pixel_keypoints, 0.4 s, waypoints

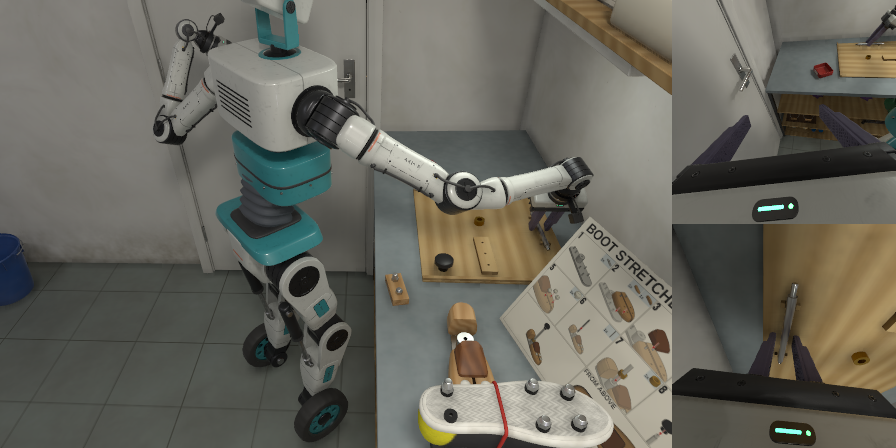R 573 4 1318, 7 47 88, -100 -2 8, 30. L -239 -490 1528, 81 34 48, 21 60 -77, 128. Base. Camera 843, -4 -80 -60

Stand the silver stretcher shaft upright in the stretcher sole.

R716468500705501501697500499 L393247500 B500500500
